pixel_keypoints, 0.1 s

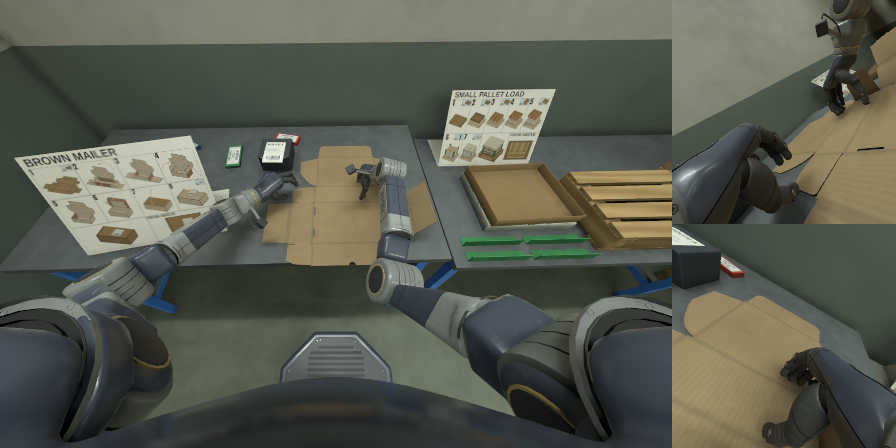R 93 -136 838, -19 50 84, -1 -86 51, 66, tips 16 4 124, 21 85 125, 4 85 125, -13 86 121, -28 88 109. L -162 -125 802, 44 -2 90, -49 83 26, 31, tips 15 -24 124, 24 -70 125, 6 -70 125, -10 -40 66, -21 -39 60. Base. Head 0 57. Camera 649, 0 -54 -84

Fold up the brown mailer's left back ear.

R533417517524461520523440510t499507501i500500500m500500501r500500500l500499500 L430440502450458503458435500t500500500i500500501m500500500l500500500 B500500500
